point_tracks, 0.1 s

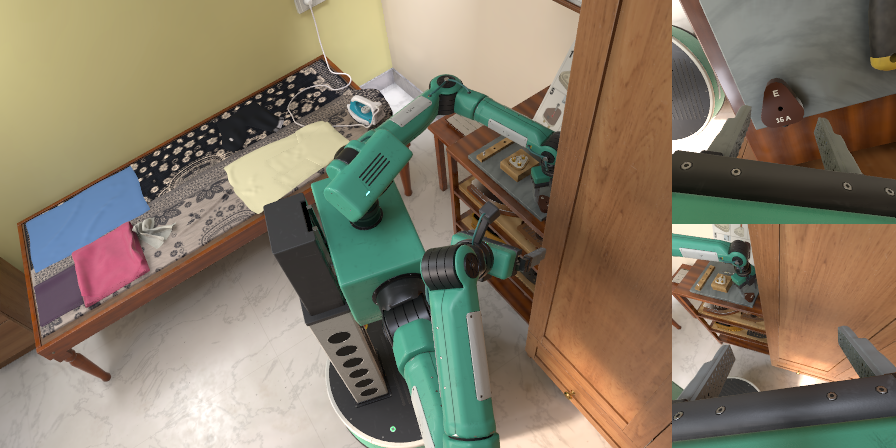R 324 37 952, 69 -16 70, 71 29 -64, 110. L 655 -90 1558, 24 57 79, 97 -18 -16, 68. Base. Camera 1391, -23 -58 -78
0: (476.2, 255.8, 0.868)
1: (477.0, 232.4, 0.994)
2: (541.7, 254.2, 0.911)
10: (552.2, 168.1, 1.463)
11: (563.2, 191.0, 1.551)
12: (533.5, 196.3, 1.565)
base: (0.000, 0.000, 0.000)

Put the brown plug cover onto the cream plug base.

0: (476.1, 255.7, 0.868)
1: (476.9, 232.3, 0.994)
2: (541.5, 254.0, 0.911)
10: (552.2, 171.7, 1.475)
11: (562.9, 194.5, 1.563)
12: (533.5, 199.9, 1.576)
